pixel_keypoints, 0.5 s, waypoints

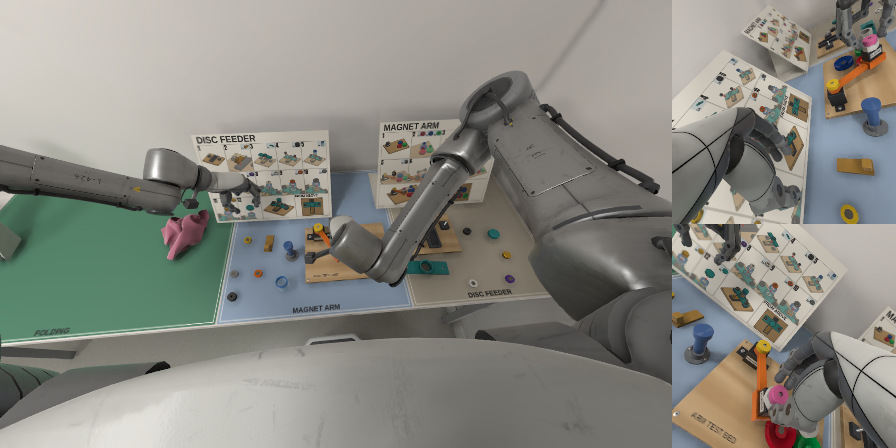R 5 61 643, 1 54 84, -12 -84 53, 28, tips 15 28 135, 26 73 136, 7 72 135, -11 43 71. L -282 -56 702, 0 54 84, -81 49 -31, 41, tips 14 -22 134, 25 -79 136, 7 -80 135, -11 -43 71. Base. Head -5 57. Camera 693, 0 -54 -84

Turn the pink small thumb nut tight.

R502496499510535510492525488t500500500r500500500 L395432500402478502418466498t500500500i500500500r500500500 B500500500
